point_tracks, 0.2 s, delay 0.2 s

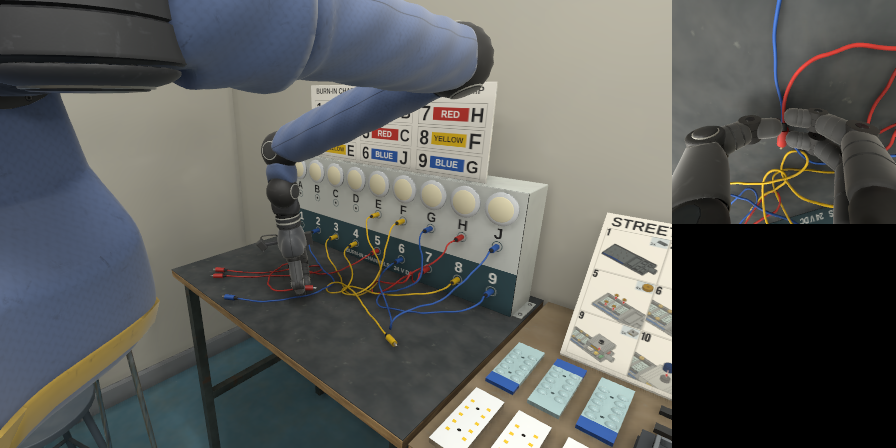R -89 169 1011, 14 93 33, -9 -32 94, 2, tips 0 -14 158, 15 9 157, -15 13 159. Base. Camera 511, -1 -94 -33
0: (292.3, 246.1, 0.971)
1: (300.3, 290.8, 1.000)
2: (300.3, 286.6, 1.021)
3: (0.000, -0.014, 0.158)
4: (0.015, 0.009, 0.157)
5: (-0.015, 0.013, 0.159)
base: (0.000, 0.000, 0.000)

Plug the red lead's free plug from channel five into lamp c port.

0: (292.2, 242.8, 0.968)
1: (300.3, 287.4, 0.999)
2: (300.2, 283.7, 1.017)
3: (0.000, -0.010, 0.156)
4: (0.015, 0.009, 0.158)
5: (-0.015, 0.008, 0.158)
